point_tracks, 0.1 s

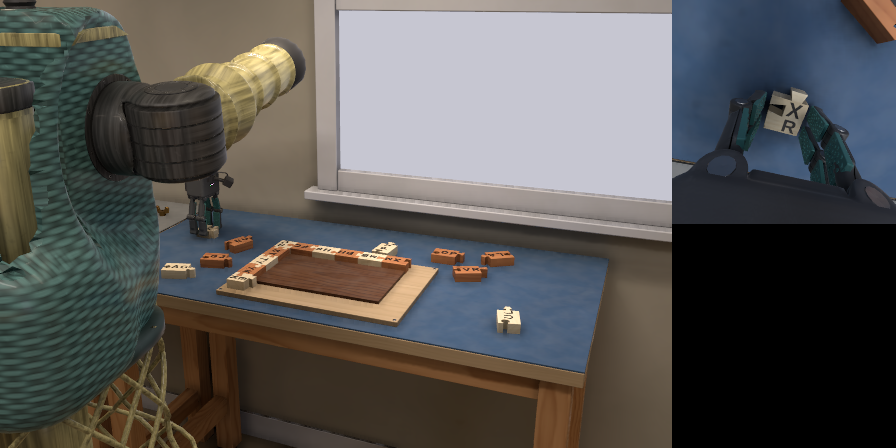R -354 3 1996, 1 95 33, -43 30 -85, 55. Base. Camera 678, -1 -95 -33
0: (201.8, 181.5, 1.957)
1: (212.8, 220.0, 2.028)
2: (196.7, 228.3, 1.964)
base: (0.000, 0.000, 0.000)

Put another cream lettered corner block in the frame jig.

0: (201.8, 182.4, 1.957)
1: (208.6, 223.0, 2.011)
2: (201.1, 226.9, 1.981)
